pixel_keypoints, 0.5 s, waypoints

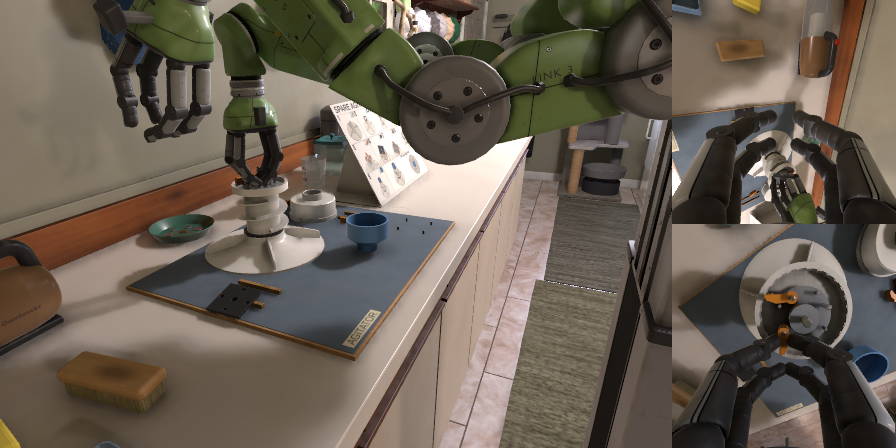R -151 -86 826, 3 93 36, 83 -23 51, 4, tips 18 -10 147, 18 10 147, -18 7 146, -18 -4 145. L -217 -123 523, -39 76 52, -80 -56 22, 16, tips 19 16 146, 18 -16 146, -18 -16 146, -18 16 146. Base. Camera 1299, -3 -93 -36

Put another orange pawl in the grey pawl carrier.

R414334500412433497428429503t500494500i500506500m500506500r500493500 L339197500308334501331360499t500499500i500500500m500500500r500500500 B500500500
